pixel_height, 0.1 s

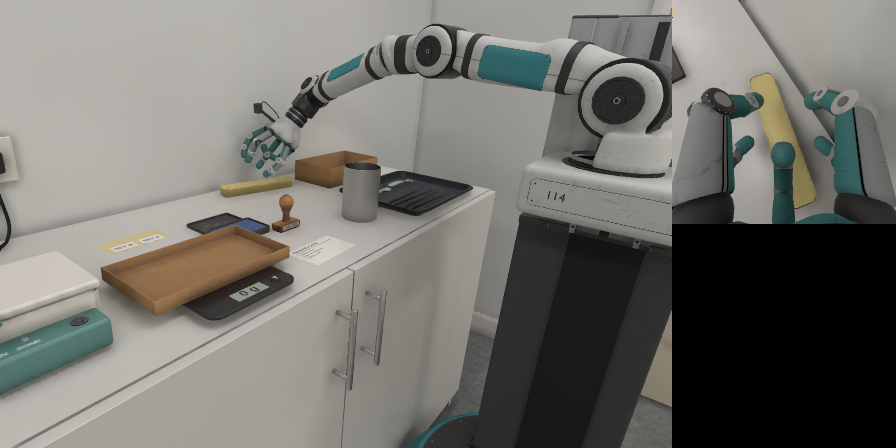R -197 282 1180, -59 78 -22, 38 51 77, 65, tips 0 -51 147, 48 -15 146, 29 40 146, 12 -17 93, -46 -15 146. Camera 354, 2 35 94, 100 -5 0

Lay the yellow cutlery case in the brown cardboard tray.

R258167062500500500499t500500500i500500500m500500500r500500500l500500500
